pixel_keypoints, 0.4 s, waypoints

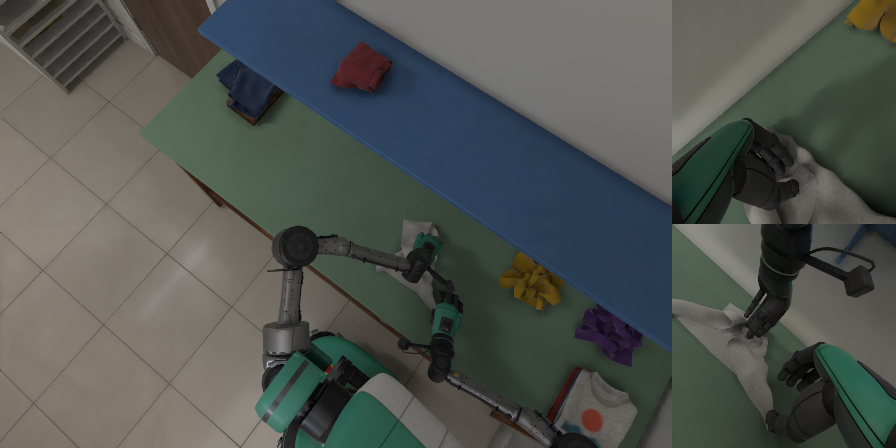R 307 241 1170, 13 -14 98, 30 -94 -18, 39, tips 16 20 124, 21 74 125, 4 74 125, -13 74 121, -28 77 109. L 284 96 1220, 1 28 96, -60 77 -22, 14, tips 15 -29 125, 21 -59 125, 4 -55 125, -13 -55 122, -28 -58 109. Base. Camera 1219, 0 -27 -96

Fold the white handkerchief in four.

R606640505596634505604602504t496486501m500500500l500500500 L598532504587548504590539502t500499499i500508500m500508500r500508500l501508500
